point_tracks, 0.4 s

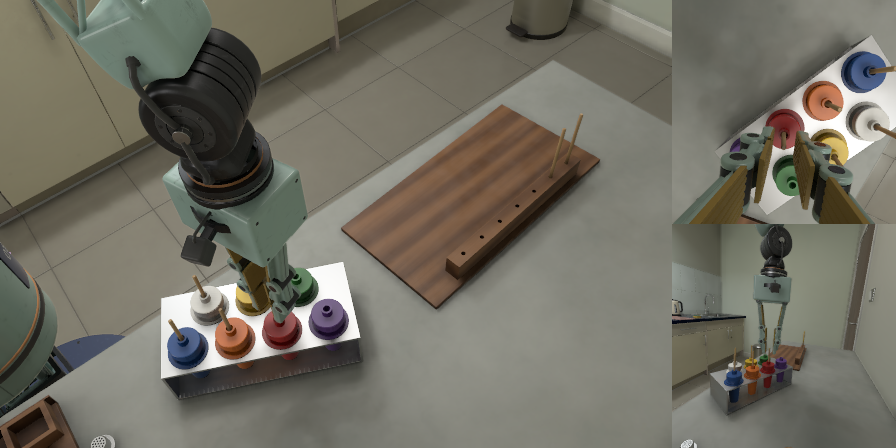R -84 96 770, 9 61 79, -82 -40 40, 24. Base. Camera 1633, -9 -61 -79
0: (252.3, 243.0, 0.675)
1: (283.7, 304.4, 0.761)
2: (257.6, 289.2, 0.778)
base: (0.000, 0.000, 0.000)

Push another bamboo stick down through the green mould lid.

0: (279.0, 197.0, 0.649)
1: (308.4, 265.9, 0.734)
2: (280.8, 251.1, 0.752)
